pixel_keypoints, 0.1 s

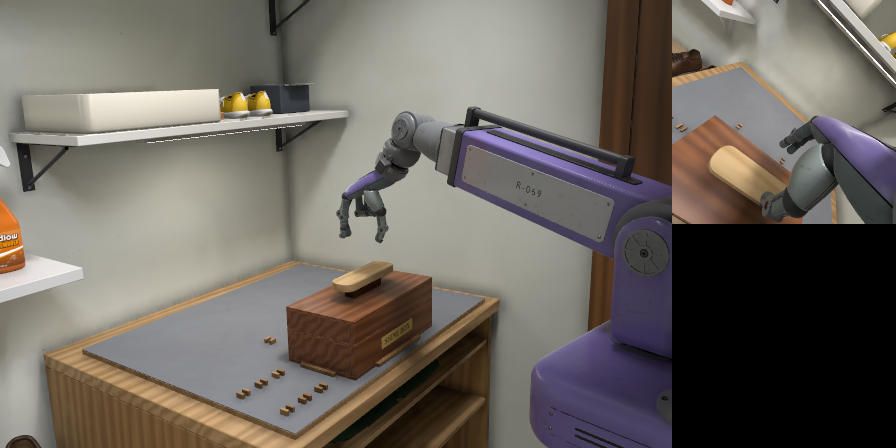R 51 18 1228, 3 97 23, -81 -11 58, 64, tips 15 8 122, 23 87 123, 6 87 123, -9 32 79, -18 32 70. Base. Camera 535, -3 -97 -22

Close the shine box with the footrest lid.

R523420499543513498506506501t500500500i500500500m500500500r500499499l500500501 B500500500
